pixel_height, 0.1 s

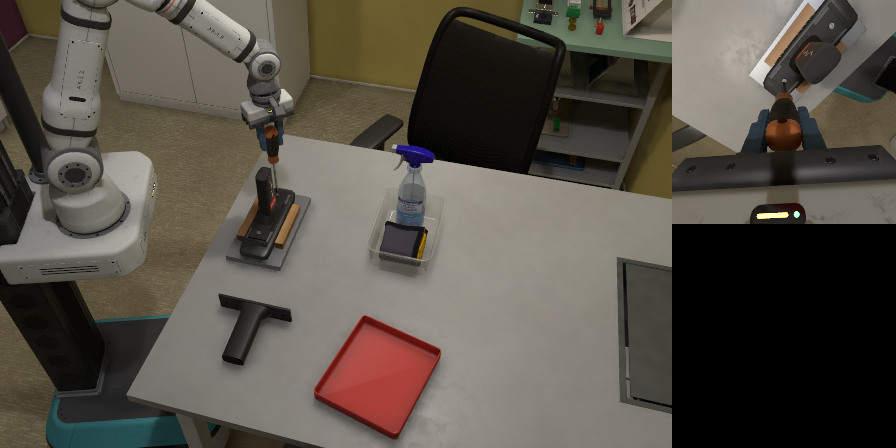R -168 966 1204, 1 100 0, -87 1 -50, 32. Base. Camera 1199, -1 72 69, 100 1 0

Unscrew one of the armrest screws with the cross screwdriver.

R271141233500557500490
